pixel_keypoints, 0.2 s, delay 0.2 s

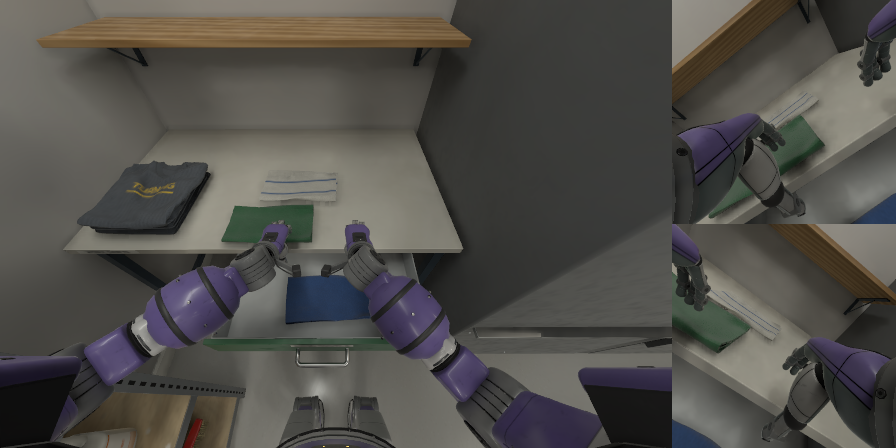R 45 66 670, 0 37 93, 0 -93 37, 82, tips 15 -2 124, 21 96 126, 4 95 125, -12 96 122. L -149 66 671, 0 37 93, -1 93 -37, 80, tips 15 1 124, 21 -95 125, 4 -95 125, -12 -95 122. Base. Head 0 52. Camera 1428, 0 -62 -78

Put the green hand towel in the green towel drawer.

R499492554498540548499489546t500496500i500504500m500504500r500504500 L428493552437539546441490545t500504500i500495500m500496500r500496500 B500500500
